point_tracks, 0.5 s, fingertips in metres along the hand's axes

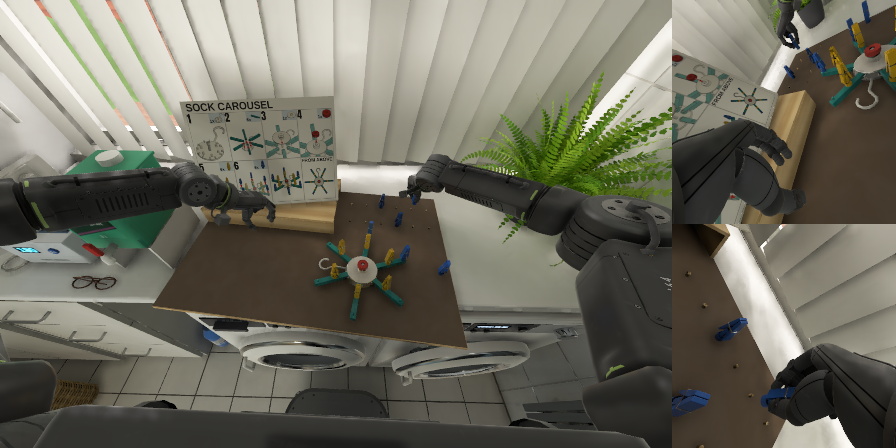R 256 -85 718, 27 59 76, -12 -76 63, 6, tips 13 30 105, 21 49 105, 5 49 105, -8 35 47, -18 35 42. L -201 -5 609, 0 65 76, -73 52 -44, 36, tips 12 -15 104, 20 -63 105, 6 -64 105, -8 -34 55, -18 -33 50. Base. Head 2 49. Camera 583, 0 -65 -76
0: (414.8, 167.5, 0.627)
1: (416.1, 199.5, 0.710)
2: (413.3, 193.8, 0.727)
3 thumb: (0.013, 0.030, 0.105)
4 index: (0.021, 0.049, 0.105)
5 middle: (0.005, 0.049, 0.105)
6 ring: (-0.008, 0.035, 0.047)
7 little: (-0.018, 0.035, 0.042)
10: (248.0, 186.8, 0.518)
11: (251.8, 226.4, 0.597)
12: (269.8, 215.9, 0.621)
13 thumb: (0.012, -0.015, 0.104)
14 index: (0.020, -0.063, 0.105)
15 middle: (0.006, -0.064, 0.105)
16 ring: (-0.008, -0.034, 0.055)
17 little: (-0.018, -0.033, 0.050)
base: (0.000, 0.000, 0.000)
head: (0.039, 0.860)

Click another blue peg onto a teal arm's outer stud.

0: (426.0, 194.1, 0.498)
1: (419.1, 220.6, 0.601)
2: (411.9, 217.8, 0.607)
3 thumb: (0.015, 0.044, 0.100)
4 index: (0.019, 0.042, 0.103)
5 middle: (0.005, 0.043, 0.102)
6 ring: (-0.009, 0.035, 0.047)
7 little: (-0.018, 0.034, 0.043)
10: (248.2, 186.8, 0.517)
11: (252.1, 226.4, 0.596)
12: (270.0, 216.0, 0.620)
13 thumb: (0.013, -0.015, 0.104)
15 middle: (0.006, -0.063, 0.105)
17 little: (-0.017, -0.033, 0.049)
